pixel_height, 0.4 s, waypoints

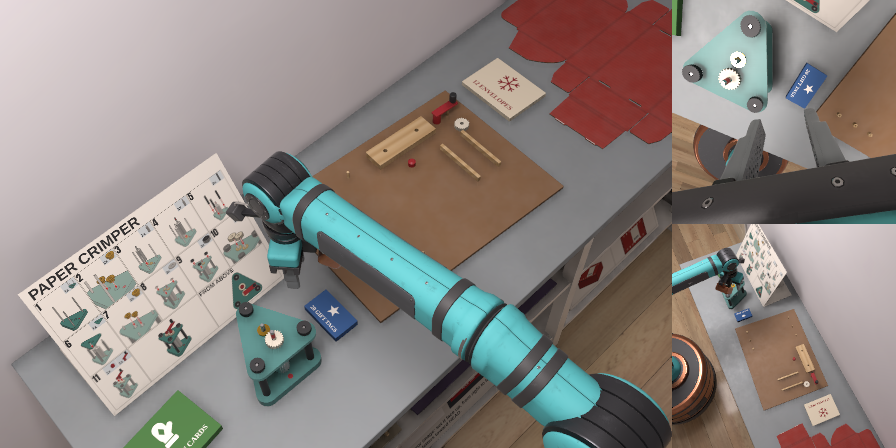R -148 1159 717, 0 100 -1, 11 1 99, 42. Camera 1403, -6 82 57, 100 7 0

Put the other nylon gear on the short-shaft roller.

R350214198501443500500
